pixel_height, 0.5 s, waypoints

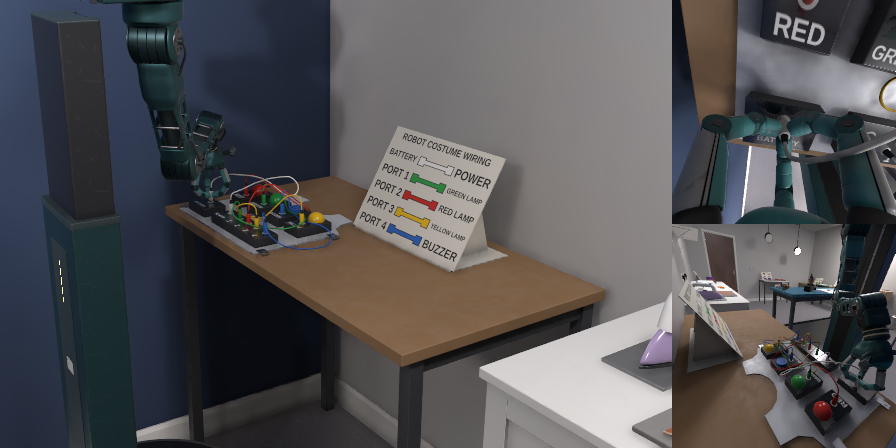R -358 779 2479, 2 100 0, 29 0 -96, 7, tips 0 -12 136, 11 6 136, -8 5 136. Base. Camera 825, 0 33 94, 100 0 0

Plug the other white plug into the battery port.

R209200034501500497496t500517487i478487480m521488480 B500500500
